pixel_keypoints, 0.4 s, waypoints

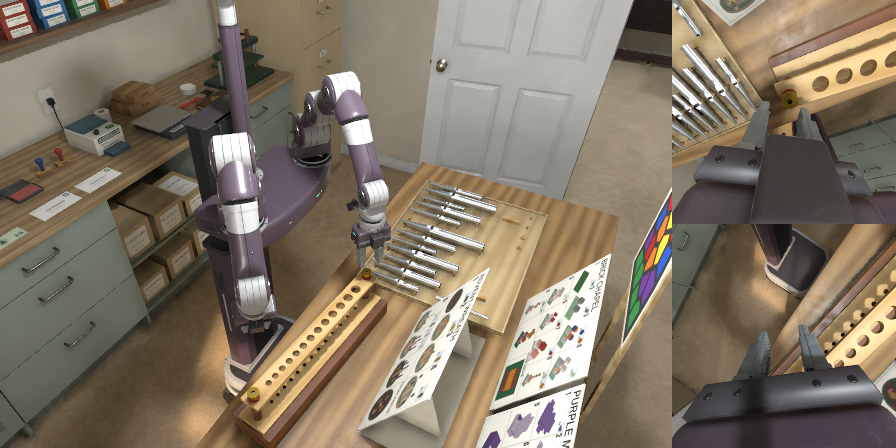R -195 242 1201, -11 48 87, 97 -15 21, 41. L 93 97 1370, 0 77 64, -92 25 -30, 41. Base. Camera 1147, 0 -77 -63

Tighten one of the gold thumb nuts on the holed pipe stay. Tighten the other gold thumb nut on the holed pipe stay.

R409682402402736386430730383 L534501500
